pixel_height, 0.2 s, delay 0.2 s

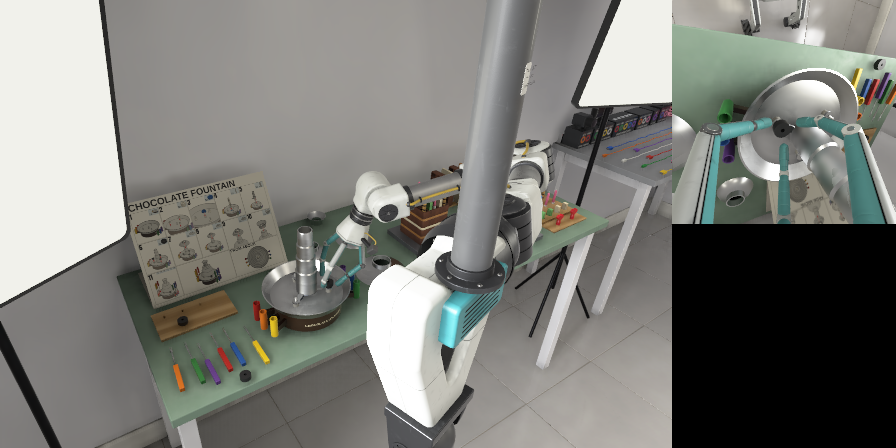R -14 805 1023, -38 92 -3, -92 -39 -8, 43, tips 0 -28 199, 24 14 200, -24 14 200. Base. Camera 907, 0 52 85, 100 -1 0

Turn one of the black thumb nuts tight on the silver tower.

R321278101511473502500t500500500i500500500m500500500 B500500500
